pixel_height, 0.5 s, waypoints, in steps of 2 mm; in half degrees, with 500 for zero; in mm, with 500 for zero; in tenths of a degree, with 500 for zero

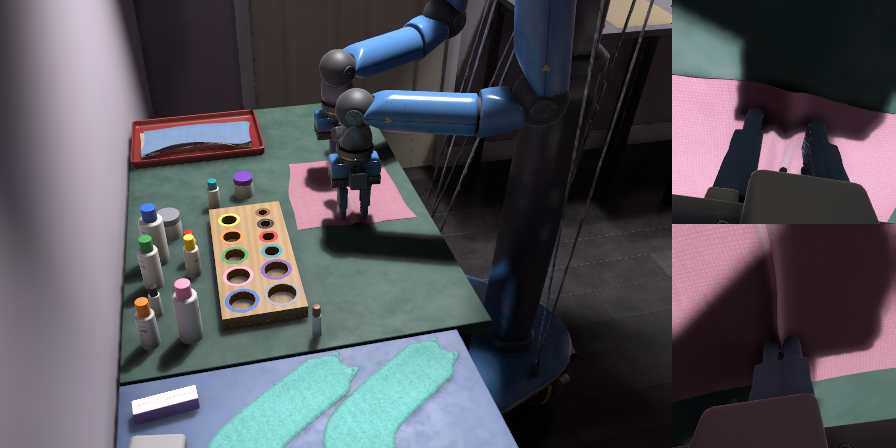R 7 751 1237, 0 100 0, -98 0 -18, 2. L 39 752 1053, 0 100 0, -99 0 -17, 33. Base. Camera 1565, 0 60 80, 100 -1 0

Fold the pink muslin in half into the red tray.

R336162407500500500499 L352211405500500500495 B500500500
